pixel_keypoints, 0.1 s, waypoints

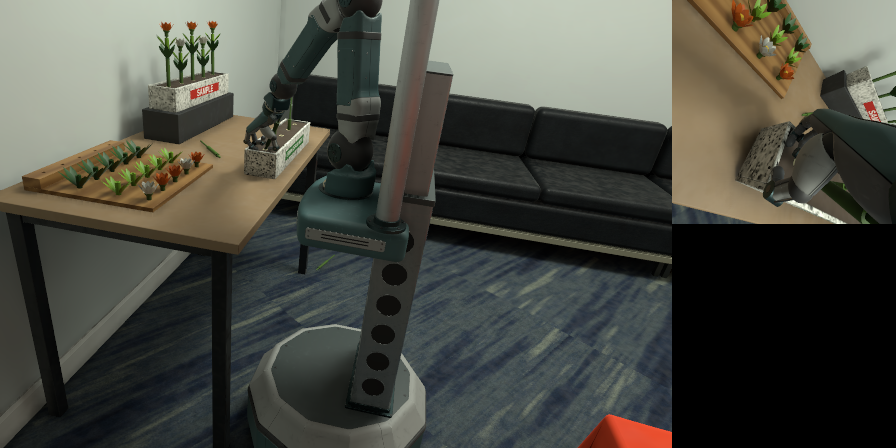R -225 -225 1452, 15 81 57, -91 -11 40, 22, tips 17 21 106, 16 73 108, 7 44 74. Base. Camera 1281, 11 -90 -43

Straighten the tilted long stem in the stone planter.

R418338500433392501423391499t500500500i500498500m500500500 B500500501
